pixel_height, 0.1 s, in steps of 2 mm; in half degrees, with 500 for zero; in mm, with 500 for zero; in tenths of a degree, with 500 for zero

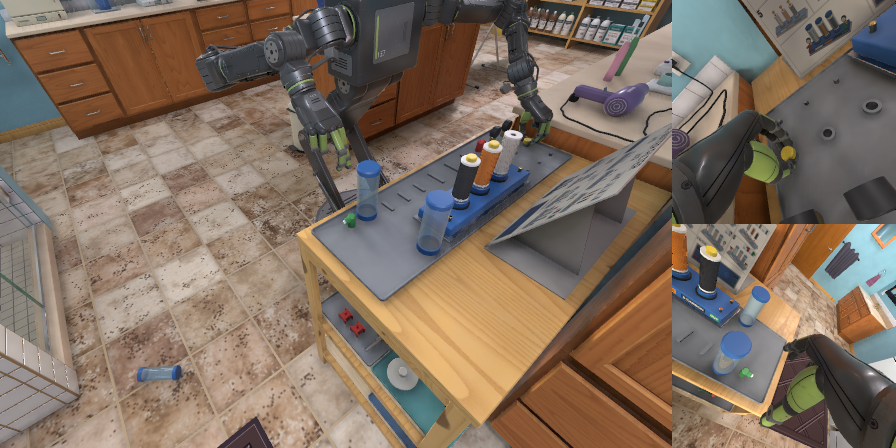R -29 383 613, 1 100 0, 61 -1 -79, 96, tips 15 -11 123, 23 105 124, 6 96 126, -10 40 66, -22 39 60. L 638 569 968, 2 100 -5, -61 5 79, 17, tips 15 -30 124, 24 -62 125, 7 -61 126, -10 -40 60, -21 -40 54. Base. Camera 1379, -2 70 71, 100 3 0

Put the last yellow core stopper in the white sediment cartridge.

R328153498t500499500i500500500m501511499r500500499l500500500 L527138405500500500485t501489497i499504499m500506498r500499498l500500498 B500500500
